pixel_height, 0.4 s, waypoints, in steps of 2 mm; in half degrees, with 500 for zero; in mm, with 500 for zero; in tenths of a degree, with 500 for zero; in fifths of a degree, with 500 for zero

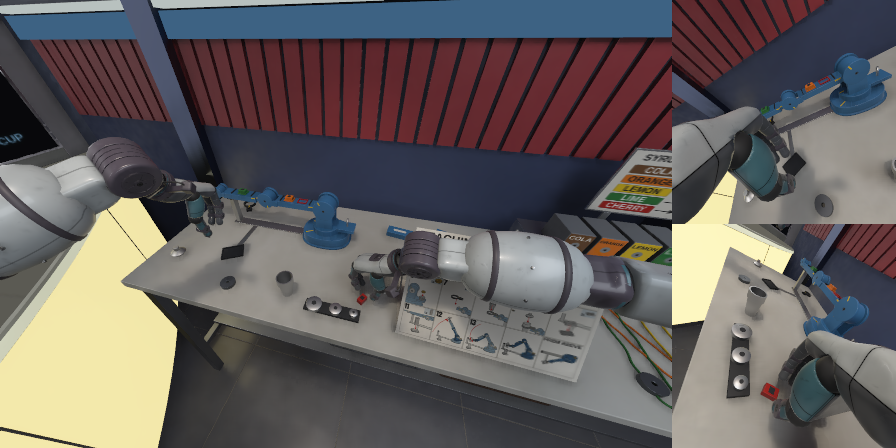R 91 582 403, 0 100 -1, -69 1 72, 34, tips 21 31 153, 29 85 155, 6 85 155. L -350 399 490, 0 100 -1, -5 -1 -100, 30, tips 21 -32 153, 30 -83 155, 5 -83 155. Base. Head 3 39. Camera 1479, 0 63 78, 100 0 0

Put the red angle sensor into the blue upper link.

R361296436500498500501t500500500 L211224540500500500501t500500500 B500500500
